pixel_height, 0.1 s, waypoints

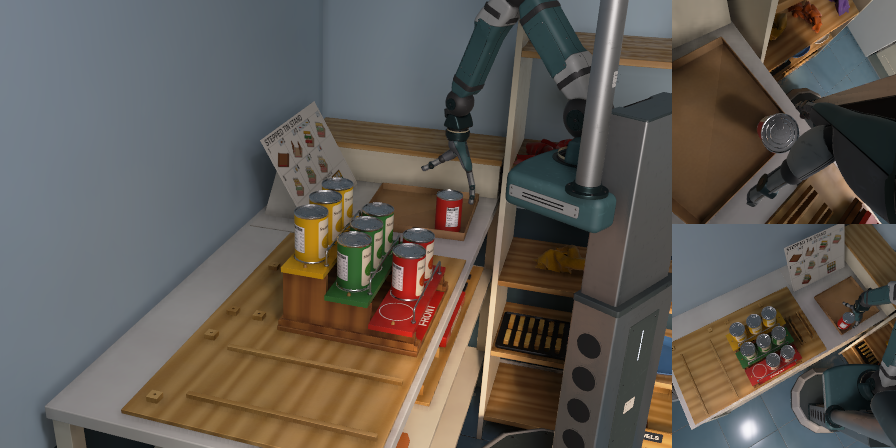R 303 816 2116, -59 80 10, 79 60 -13, 96, tips 21 -13 123, 27 141 99, 4 145 110. Base. Camera 969, 0 41 91, 100 -1 0

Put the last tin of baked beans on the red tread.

R440198101501498500500t500499499i500500500 B500500500
